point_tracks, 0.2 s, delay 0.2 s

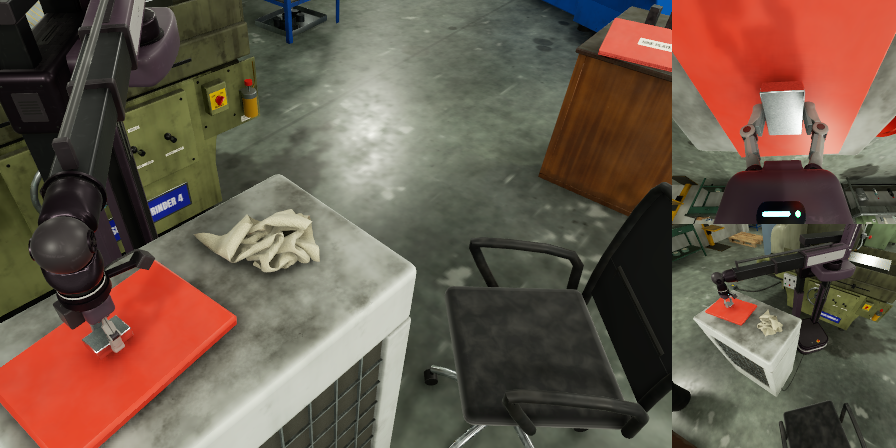R -350 171 810, 0 74 67, 78 43 -46, 40. Camera 730, 1 -74 -68
0: (81.3, 283.0, 0.729)
1: (95.1, 324.9, 0.823)
2: (117.8, 345.3, 0.796)

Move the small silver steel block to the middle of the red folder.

0: (85.7, 291.5, 0.742)
1: (100.6, 333.4, 0.835)
2: (119.4, 350.3, 0.812)
